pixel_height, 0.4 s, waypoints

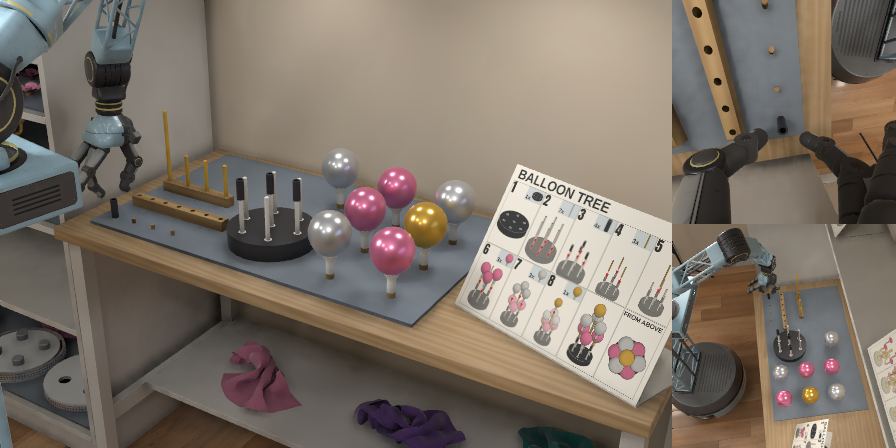R -521 821 1935, -5 100 -6, -67 -8 -73, 42, tips 0 -34 176, 30 125 157, 0 31 178, -30 125 157. Camera 910, 0 43 90, 100 0 0

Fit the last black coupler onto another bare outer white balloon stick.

R112186087500500500501t500500501i500500500m500501499r500500500
